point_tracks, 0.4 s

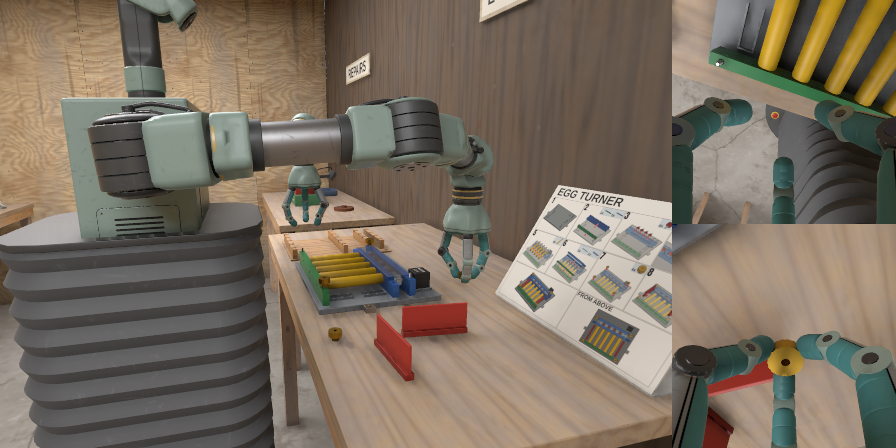R 269 104 870, 3 98 20, 75 12 -65, 20, tips 0 -17 146, 16 10 146, -16 10 146. L -83 -12 1142, 2 98 21, 90 7 -43, 54, tips 0 35 147, 31 -18 147, -31 -18 147. Base. Camera 387, -2 -98 -21
0: (465.6, 216.2, 0.846)
1: (454.4, 270.6, 0.883)
2: (472.7, 274.3, 0.857)
3: (0.000, -0.017, 0.146)
4: (0.016, 0.010, 0.146)
5: (-0.016, 0.010, 0.146)
10: (303.2, 174.9, 1.117)
11: (316.7, 219.5, 1.126)
12: (293.2, 217.7, 1.158)
13: (0.000, 0.035, 0.147)
14: (0.031, -0.018, 0.147)
15: (-0.031, -0.018, 0.147)
base: (0.000, 0.000, 0.000)

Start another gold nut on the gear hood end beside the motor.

0: (421.0, 201.9, 0.930)
1: (414.6, 253.7, 0.954)
2: (425.2, 253.0, 0.957)
3: (0.000, -0.002, 0.138)
4: (-0.003, -0.001, 0.134)
5: (0.002, -0.002, 0.136)
10: (303.1, 174.9, 1.117)
11: (316.7, 219.5, 1.126)
12: (293.2, 217.7, 1.158)
14: (0.030, -0.018, 0.146)
15: (-0.030, -0.018, 0.147)
